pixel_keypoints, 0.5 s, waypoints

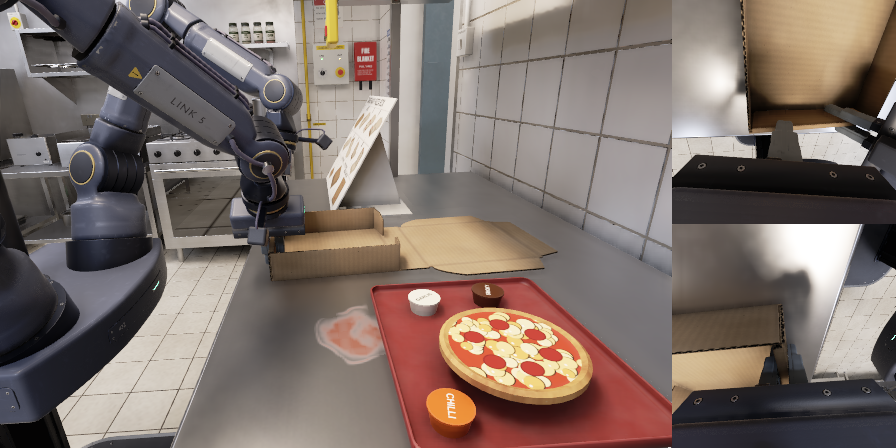R -108 55 670, -3 70 72, -99 5 -9, 9. L -114 -22 748, -5 100 8, 9 9 -99, 0. Base. Camera 1170, -4 -94 -33

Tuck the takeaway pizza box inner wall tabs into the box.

R431466500444542498431543498 L443380495441474497441473497 B500500500
